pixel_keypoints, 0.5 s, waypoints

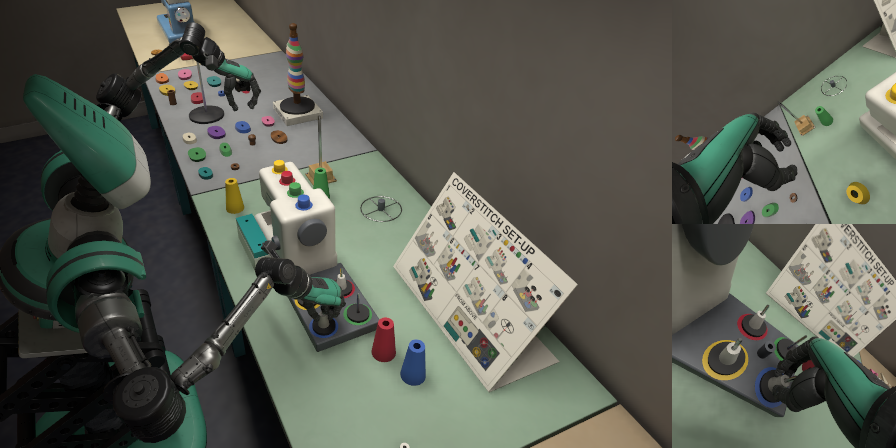R -29 206 1236, 1 77 63, 91 -27 32, 11, tips 15 31 124, 24 55 125, 6 60 125, -10 42 56, -22 42 51. L -257 -331 1503, 0 77 63, -91 26 -32, 29, tips 15 -25 124, 23 -68 125, 7 -68 125, -10 -40 66, -21 -39 60. Base. Camera 1008, 0 -77 -63

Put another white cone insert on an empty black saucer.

R485576500479636500494628501t500497500i500503500m500503500r500500500l500500500 L402259500t500500500i500500500m500501500r500501500l500500500 B500500500
